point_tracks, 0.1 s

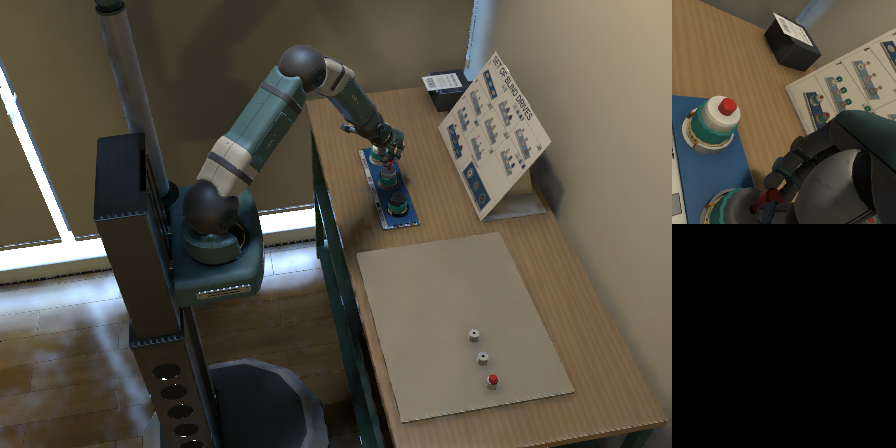R 149 -178 2009, 1 69 72, 66 -55 51, 9, tips 16 35 124, 24 60 125, 6 59 126. Base. Camera 1434, -1 -69 -72
0: (390.0, 125.7, 1.922)
1: (385.0, 162.1, 2.001)
2: (391.5, 156.8, 2.016)
3: (0.016, 0.035, 0.124)
4: (0.024, 0.060, 0.125)
5: (0.006, 0.059, 0.126)
base: (0.000, 0.000, 0.000)

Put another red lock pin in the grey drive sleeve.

0: (390.3, 127.3, 1.925)
1: (386.3, 162.7, 2.007)
2: (390.7, 159.1, 2.017)
3: (0.016, 0.046, 0.121)
4: (0.023, 0.055, 0.123)
5: (0.006, 0.053, 0.122)
